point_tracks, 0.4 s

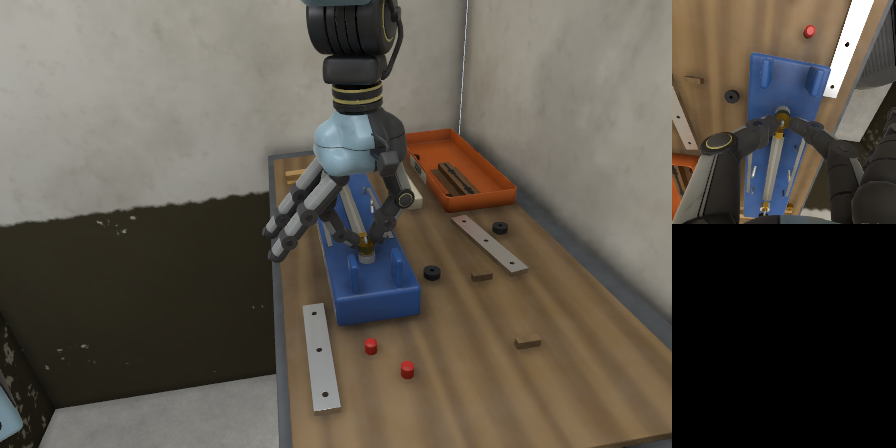R 39 10 651, 7 86 51, -96 19 -18, 12, tips 0 -19 176, 30 125 156, 0 16 178, -30 125 157. Camera 455, -7 -86 -50
0: (359.1, 149.4, 0.590)
1: (374.1, 227.9, 0.654)
2: (352.2, 232.4, 0.648)
3: (0.000, -0.019, 0.176)
4: (0.030, 0.125, 0.156)
5: (0.000, 0.016, 0.178)
6: (-0.030, 0.125, 0.157)

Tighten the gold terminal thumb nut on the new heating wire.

0: (358.2, 152.1, 0.595)
1: (373.1, 233.8, 0.650)
2: (351.7, 230.2, 0.662)
5: (0.000, 0.017, 0.178)
6: (-0.030, 0.124, 0.157)
